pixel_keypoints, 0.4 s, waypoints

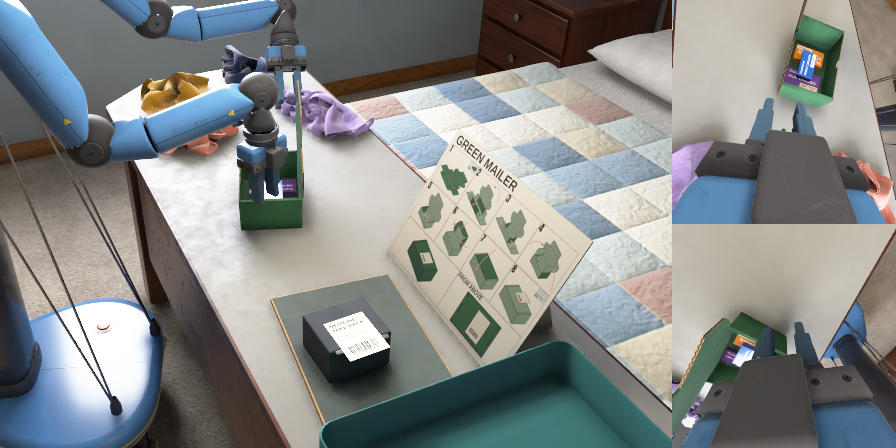R -144 -63 1635, 1 82 57, -66 43 -62, 30. L -111 -305 1936, 10 98 -19, -98 6 -20, 30. Base. Camera 1022, 1 -82 -57

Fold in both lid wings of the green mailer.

R423379489441435498435460496 L456241497448311497468310493 B500500500
